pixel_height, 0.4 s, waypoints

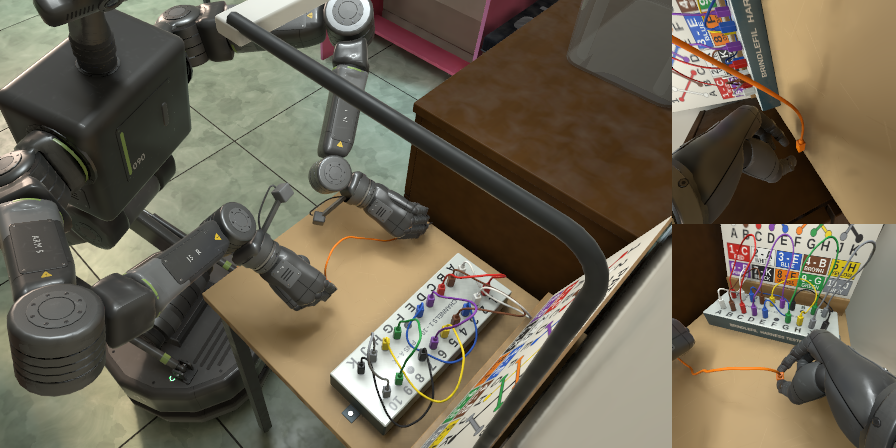R -17 829 514, 39 85 35, 67 0 -75, 1, tips 8 35 123, 16 56 125, 6 45 63, -10 43 56, -22 42 51. L 170 866 691, 72 54 44, -48 -8 87, 7, tips 15 -31 124, 15 -63 125, 6 -43 75, -10 -40 66, -22 -39 60. Base. Camera 900, 0 79 62, 100 0 0

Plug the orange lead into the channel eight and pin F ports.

R326283071500500501499t503509497i502491497m500500501r500500500l501499500 L415223014499502500501t500500500i500499501m500500500r500500500l500500499 B500500500
